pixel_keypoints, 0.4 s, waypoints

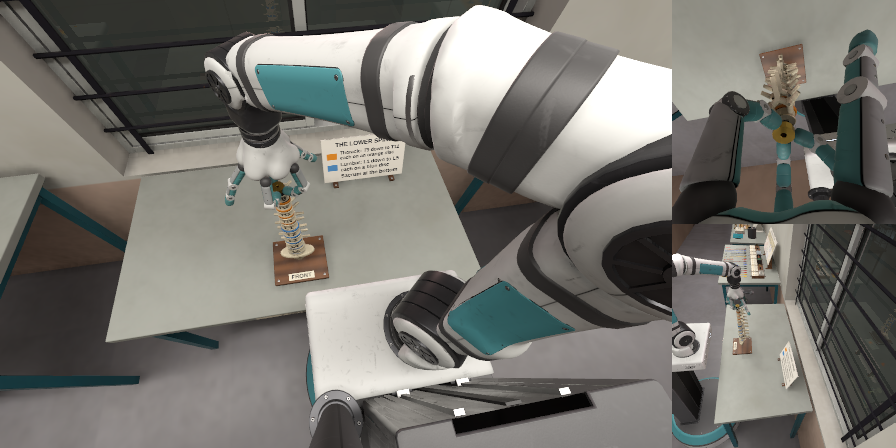R -116 -69 569, 0 47 88, 55 74 -39, 21, tips 0 -18 132, 100 -33 140, 11 15 132, -11 15 132, -94 -30 143. Base. Camera 861, 0 -48 -88

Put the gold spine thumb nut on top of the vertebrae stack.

R431390511441444504445457515t500514489i501500499m492489491r508488490l500500500 B500500500
